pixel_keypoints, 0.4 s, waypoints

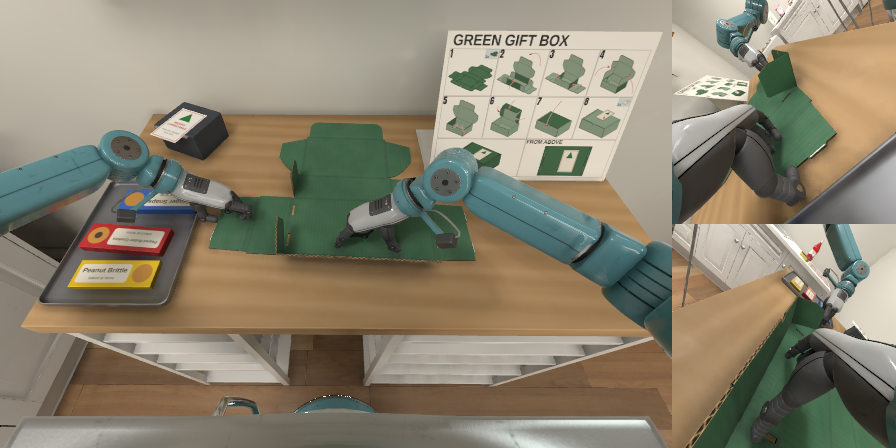R 57 43 581, -3 58 82, -100 -9 2, 74, tips 15 -17 120, 16 101 125, 6 44 74. L -226 -8 631, 12 49 86, -99 6 11, 30, tips 17 -15 107, 16 -77 108, 6 -44 75. Base. Head 0 54. Camera 511, 0 -58 -81

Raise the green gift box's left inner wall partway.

R535480515549537510510533513t500500500i501491502m500500500 L361443501381494500400492501t499499499i500500500m500500500 B500500500
